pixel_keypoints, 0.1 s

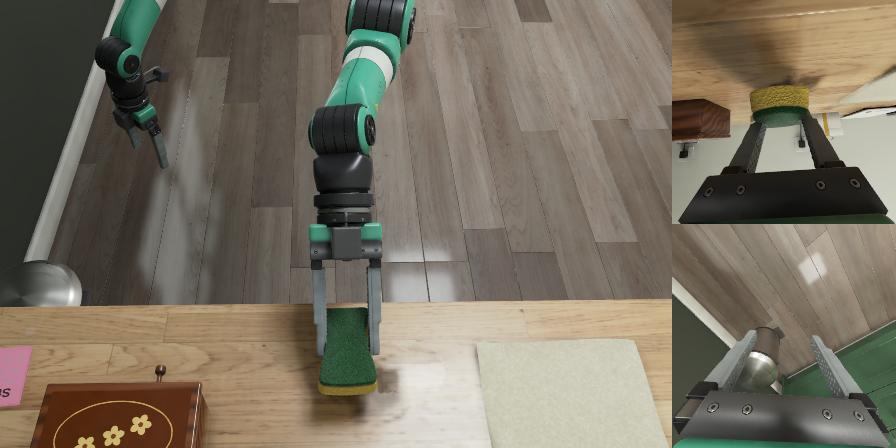R -395 -152 1304, -1 61 79, 76 51 -39, 80. L 14 138 703, 3 100 -2, 100 -3 3, 47. Camera 1612, 1 -61 -79

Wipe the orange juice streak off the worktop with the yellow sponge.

R300328500299375500330408500 L463534526493685527440687526
